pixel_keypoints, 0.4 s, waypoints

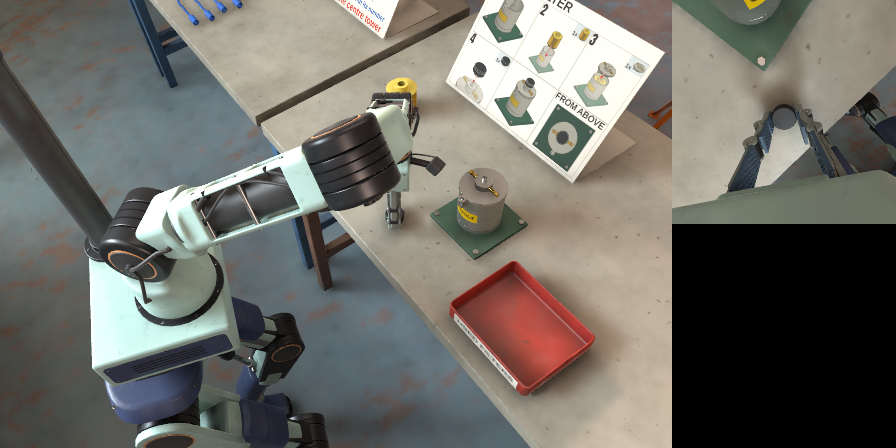R 121 -24 1213, 10 59 80, -7 81 -59, 38. Base. Camera 995, -10 -59 -80

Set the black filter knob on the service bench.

R556425500557460503557503496
